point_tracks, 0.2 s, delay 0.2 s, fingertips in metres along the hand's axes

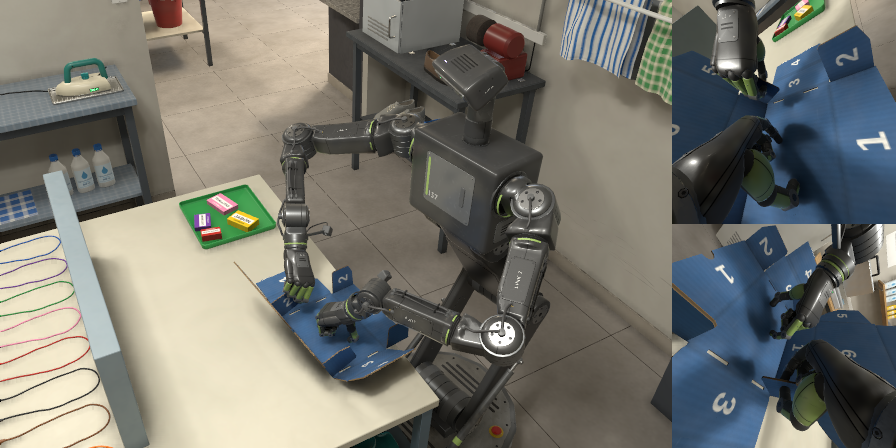R -111 201 1626, -35 85 40, 47 53 -71, 0, tips 13 34 107, 20 48 106, 7 47 63, -10 43 56, -22 42 51. L 2 281 1583, 0 80 60, 88 28 -38, 39, tips 15 -10 116, 15 -84 118, 6 -44 74, -10 -40 66, -22 -39 60. Base. Camera 1180, 0 -80 -60
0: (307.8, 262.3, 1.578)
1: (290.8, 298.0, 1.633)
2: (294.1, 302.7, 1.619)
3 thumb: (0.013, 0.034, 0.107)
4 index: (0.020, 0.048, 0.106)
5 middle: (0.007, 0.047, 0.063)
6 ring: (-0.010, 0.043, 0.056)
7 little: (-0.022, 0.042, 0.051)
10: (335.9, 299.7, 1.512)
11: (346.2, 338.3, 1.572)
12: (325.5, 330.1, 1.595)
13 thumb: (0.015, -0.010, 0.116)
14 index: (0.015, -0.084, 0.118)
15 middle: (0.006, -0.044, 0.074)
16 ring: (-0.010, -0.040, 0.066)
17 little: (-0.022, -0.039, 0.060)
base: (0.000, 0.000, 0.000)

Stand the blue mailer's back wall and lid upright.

0: (310.6, 268.6, 1.591)
1: (294.3, 303.3, 1.649)
2: (297.3, 308.1, 1.635)
3 thumb: (0.019, 0.053, 0.095)
4 index: (0.022, 0.037, 0.097)
5 middle: (0.007, 0.046, 0.063)
6 ring: (-0.010, 0.043, 0.055)
7 little: (-0.021, 0.041, 0.051)
10: (335.1, 289.0, 1.486)
11: (343.4, 327.5, 1.550)
12: (327.0, 321.1, 1.567)
13 thumb: (0.016, -0.020, 0.108)
14 index: (0.016, -0.076, 0.108)
15 middle: (0.006, -0.043, 0.074)
17 little: (-0.021, -0.039, 0.060)
